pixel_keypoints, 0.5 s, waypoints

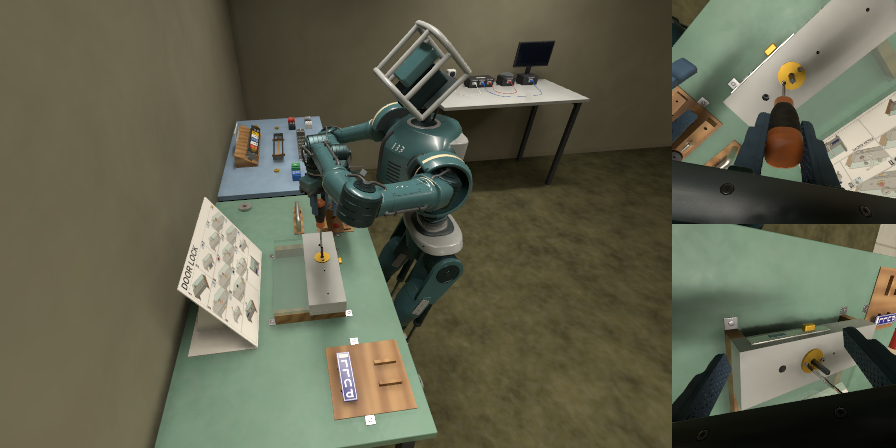R 26 -40 1261, 8 99 8, 41 4 -91, 110. L -50 -47 1109, 1 81 59, -72 41 -55, 28. Base. Camera 887, -1 -81 -59

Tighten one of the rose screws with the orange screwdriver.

R504431500 L482424500484478505483473495
